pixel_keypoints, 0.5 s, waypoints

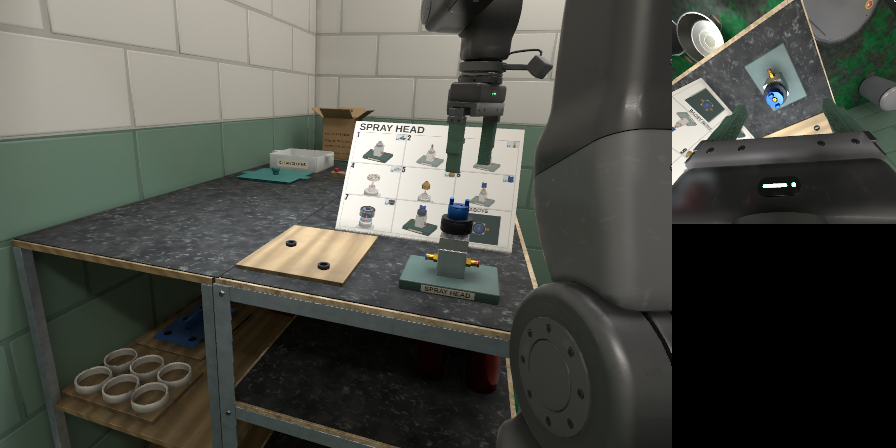R 220 -103 679, -4 95 30, -66 20 -72, 110. Base. Camera 1237, 3 -95 -30

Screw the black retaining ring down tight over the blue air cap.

R643289498648399498615410497 B500500500
